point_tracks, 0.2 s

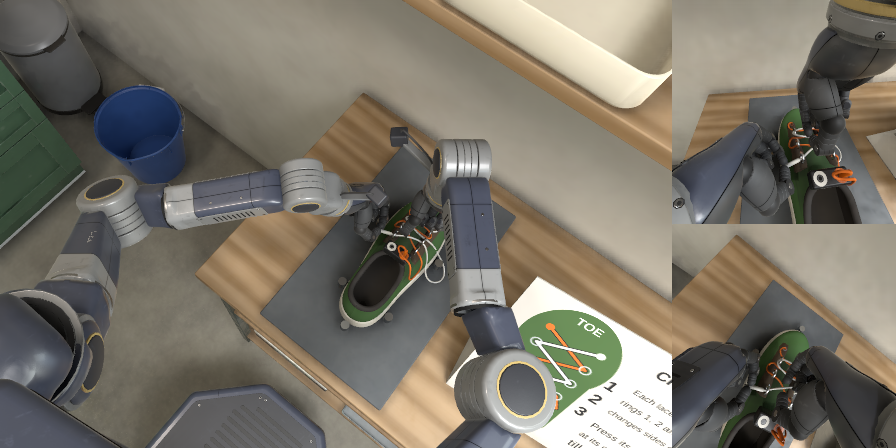R 128 11 951, -43 69 57, 50 -34 79, 5, tips 18 33 106, 18 62 108, 6 43 74, -10 40 66, -22 39 59. L 79 14 980, 32 71 62, -43 70 -58, 0, tips 17 -37 106, 19 -52 108, 7 -43 67, -10 -41 60, -22 -40 54. Base. Camera 1011, 6 -37 -93
0: (445.0, 178.9, 0.882)
1: (404.7, 231.9, 0.941)
2: (410.2, 226.9, 0.961)
3: (0.018, 0.033, 0.106)
4: (0.018, 0.062, 0.108)
5: (0.006, 0.043, 0.074)
6: (-0.010, 0.040, 0.066)
7: (-0.022, 0.039, 0.059)
10: (359.3, 180.2, 0.906)
11: (376.6, 234.5, 0.975)
12: (380.8, 226.7, 0.986)
13: (0.017, -0.037, 0.106)
14: (0.019, -0.052, 0.108)
15: (0.007, -0.043, 0.067)
16: (-0.010, -0.041, 0.060)
17: (-0.022, -0.040, 0.054)
base: (0.000, 0.000, 0.000)

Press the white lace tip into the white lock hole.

0: (445.3, 179.0, 0.882)
1: (404.9, 232.0, 0.941)
2: (410.5, 227.0, 0.961)
3: (0.018, 0.032, 0.107)
5: (0.006, 0.044, 0.074)
7: (-0.021, 0.039, 0.059)
10: (359.0, 180.0, 0.906)
11: (376.3, 234.3, 0.975)
12: (380.6, 226.5, 0.986)
13: (0.018, -0.039, 0.105)
14: (0.020, -0.050, 0.106)
15: (0.007, -0.044, 0.067)
16: (-0.010, -0.041, 0.059)
17: (-0.021, -0.040, 0.054)
